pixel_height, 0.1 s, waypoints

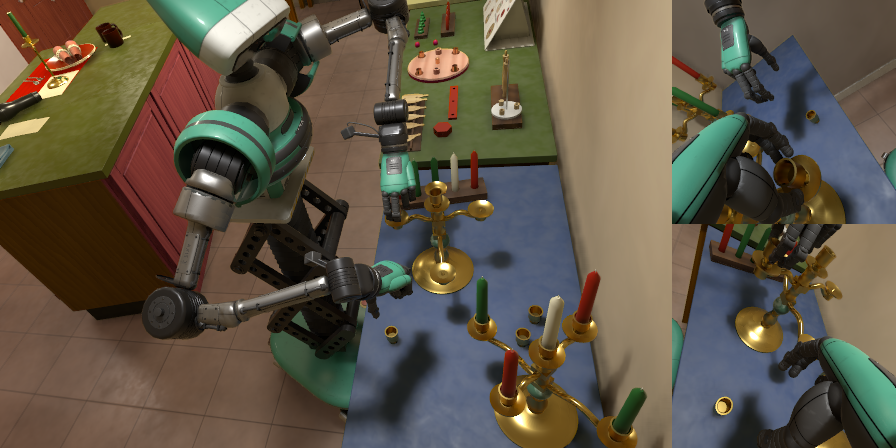R -68 815 575, 0 100 0, 66 0 76, 70, tips 15 4 125, 24 89 126, 6 89 125, -10 40 66, -21 39 59. L -29 772 796, 0 100 3, 10 -3 99, 36, tips 15 -21 124, 24 -72 125, 7 -72 125, -10 -41 63, -22 -40 57. Base. Camera 1022, -15 70 70, 98 22 0

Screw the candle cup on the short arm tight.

R387297208t500500500i500500500m500500500r500500500l499500499 L393207249501460499499t500499500i500501500m500501500r500500501l501500502 B500500500
